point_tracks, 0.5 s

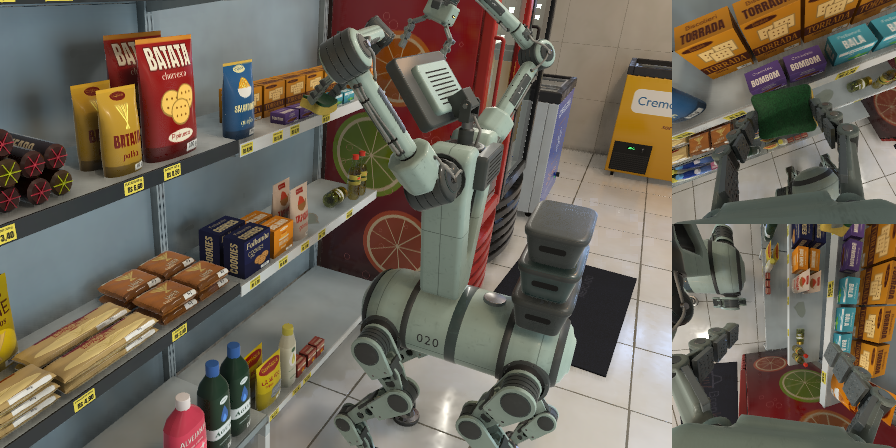R 237 -485 1719, -44 85 31, -72 -53 45, 116. L -35 -344 1603, -57 50 65, 60 -29 75, 75. Camera 1390, 5 -92 -39
0: (437.6, 15.6, 1.682)
1: (435.9, 64.9, 1.689)
2: (399.2, 45.6, 1.750)
10: (348.3, 65.5, 1.525)
11: (332.8, 93.1, 1.639)
12: (311.0, 97.6, 1.568)

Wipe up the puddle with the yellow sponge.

0: (435.4, 35.3, 1.703)
1: (433.6, 83.9, 1.710)
2: (397.4, 64.2, 1.770)
10: (347.1, 86.4, 1.546)
11: (331.7, 112.3, 1.660)
12: (310.4, 117.5, 1.589)
